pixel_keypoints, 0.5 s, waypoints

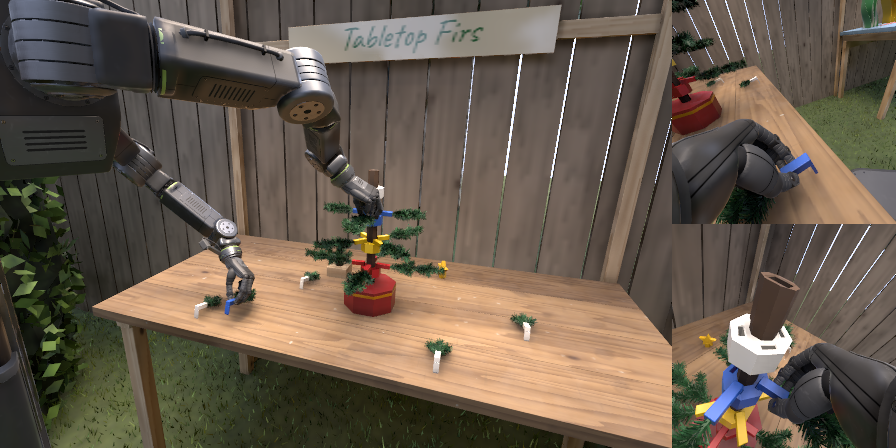R 84 -23 965, 11 83 54, 95 7 -30, 13, tips 12 26 105, 20 52 105, 5 52 105, -9 36 47, -18 35 43. L -274 205 994, -17 97 -19, -94 -10 34, 7, tips 13 -28 105, 19 -48 105, 6 -48 106, -8 -33 52, -17 -33 47. Base. Camera 541, 0 -96 -29

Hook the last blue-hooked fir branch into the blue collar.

R528400444517465453543467446t500484499i500516500m500517500r500498507l500499505 L420498491408561497414563499t501484495i499507497m499510495r500500497l500500497 B500500500
